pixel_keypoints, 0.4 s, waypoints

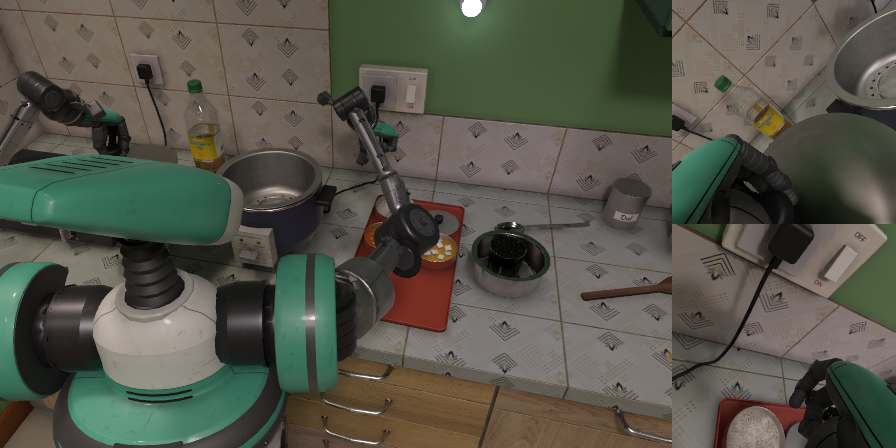R 96 -164 1289, 2 77 64, 68 -47 56, 32, tips 15 15 109, 16 79 109, 6 44 74, -10 40 66, -21 39 60. L -477 -148 1115, -1 76 65, -39 59 -70, 15, tips 14 -28 124, 21 -58 124, 4 -59 125, -12 -56 122, -27 -57 110. Base. Camera 879, -2 -78 -63

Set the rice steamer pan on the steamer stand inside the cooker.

R557394554548457555561447547t500500500i500500500m500500500r500500499l500500499 L266321499278400504285393495t496487497i500501500m501510495r501506497l500499500 B500500500
